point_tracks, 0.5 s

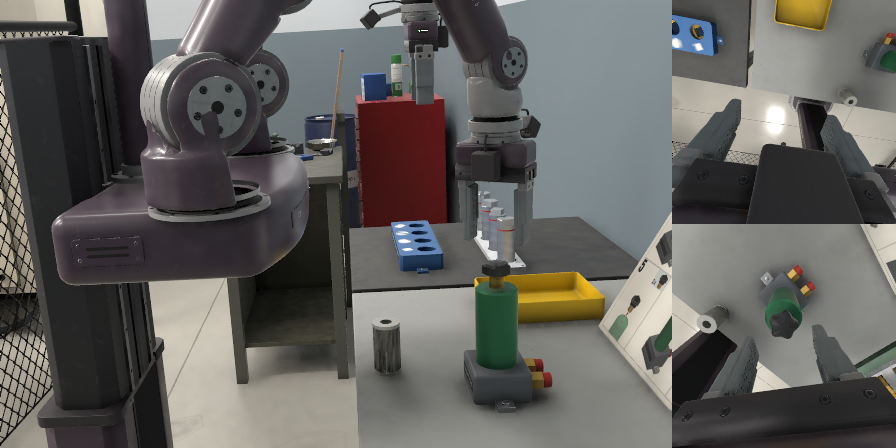R 215 11 979, 6 97 24, 85 8 -53, 62. L 149 -224 1263, 5 97 24, -1 24 -97, 94. Base. Camera 496, -6 -97 -24
0: (494.4, 142.3, 0.949)
1: (466.2, 228.4, 1.000)
2: (524.8, 233.7, 0.957)
10: (419.1, 22.4, 1.234)
11: (424.3, 96.4, 1.208)
12: (417.7, 91.6, 1.318)
base: (0.000, 0.000, 0.000)

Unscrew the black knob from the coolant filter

0: (495.7, 180.3, 0.961)
1: (468.9, 262.9, 1.014)
2: (525.4, 270.7, 0.967)
10: (419.1, 22.4, 1.234)
11: (424.4, 96.4, 1.208)
12: (417.7, 91.6, 1.318)
